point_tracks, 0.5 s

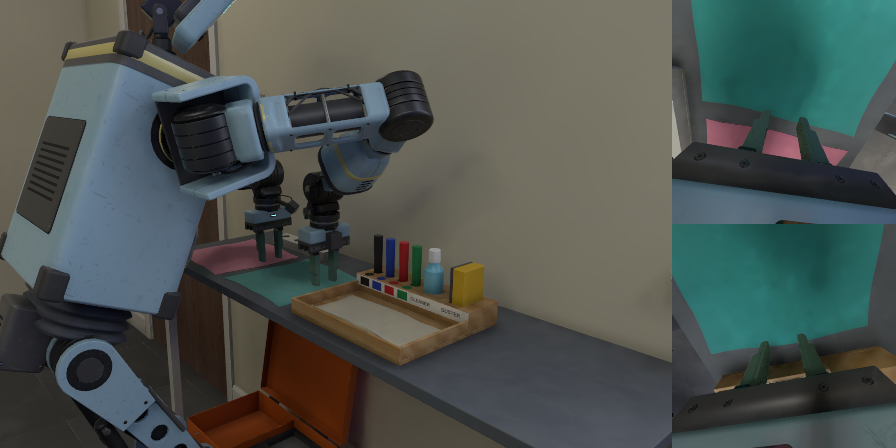R -27 121 1299, 0 97 25, 77 -16 62, 38. L -167 79 1474, 3 98 22, -77 16 -62, 38. Base. Camera 452, 0 -97 -23
0: (323.2, 225.2, 1.269)
1: (313.0, 279.5, 1.281)
2: (333.1, 274.0, 1.317)
10: (266.7, 207.8, 1.448)
11: (259.8, 256.2, 1.456)
12: (278.8, 251.8, 1.492)
base: (0.000, 0.000, 0.000)

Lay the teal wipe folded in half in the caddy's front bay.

0: (323.2, 237.3, 1.274)
1: (313.1, 291.3, 1.287)
2: (333.1, 285.5, 1.323)
10: (267.0, 218.8, 1.454)
11: (260.1, 266.9, 1.462)
12: (279.1, 262.2, 1.498)
